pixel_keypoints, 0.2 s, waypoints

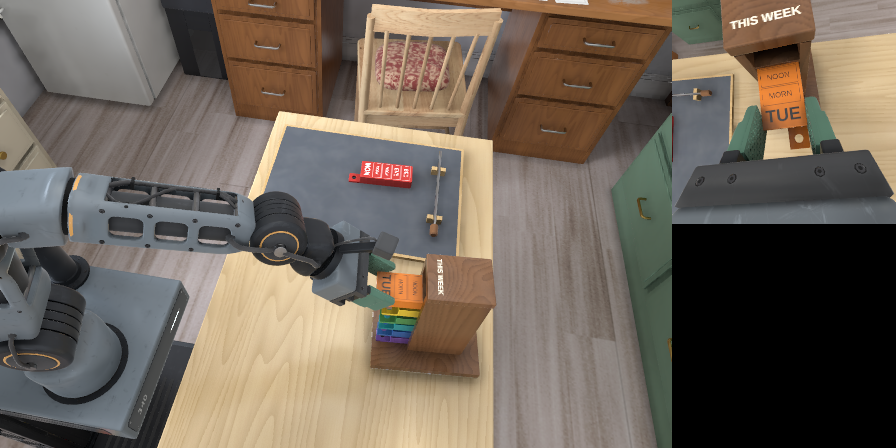R 64 87 692, 73 44 52, -9 82 -56, 45. Base. Camera 809, 1 -56 -83

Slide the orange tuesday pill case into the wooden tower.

R506541500567558503566627494 B500500500
